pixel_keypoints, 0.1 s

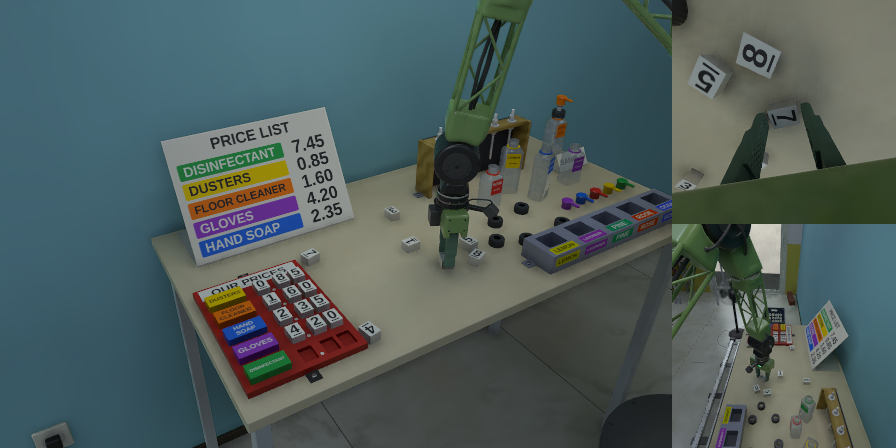R 239 74 1211, 2 85 53, 3 52 -85, 43. Base. Camera 1540, -2 -85 -52

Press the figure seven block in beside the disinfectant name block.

R613482503606541503612565503 B500500500
